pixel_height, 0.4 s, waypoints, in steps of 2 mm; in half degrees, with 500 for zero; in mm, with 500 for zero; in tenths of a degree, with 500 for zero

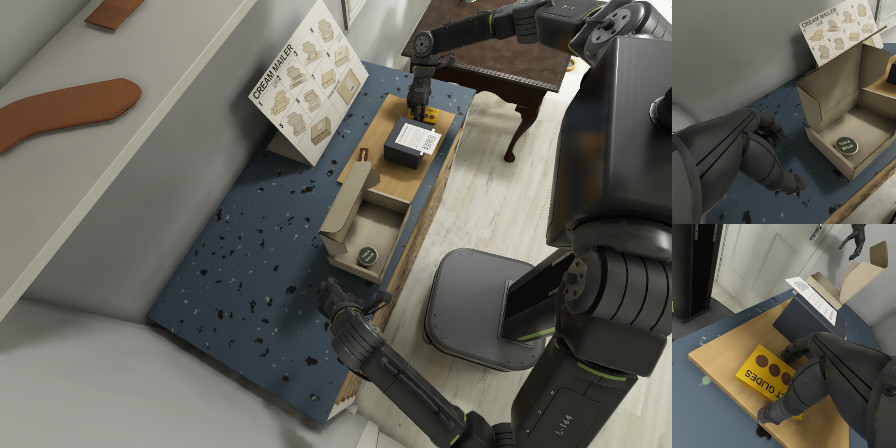R 157 931 791, 8 100 -4, -36 0 -93, 72, tips 13 -3 104, 20 82 106, 5 82 105, -8 33 56, -18 33 50. L -81 756 169, 20 94 28, 81 0 -58, 56, tips 12 -6 105, 18 -74 105, 3 -74 105, -10 -74 102, -24 -76 91. Base. Camera 1759, -13 91 40, 99 14 0

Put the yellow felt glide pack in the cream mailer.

R422112412500500500492t500506500i500496500m500495500r500500499l500500500 L346292501499500500501t500500500i500501500m500500500r500500500l500500501 B500500500
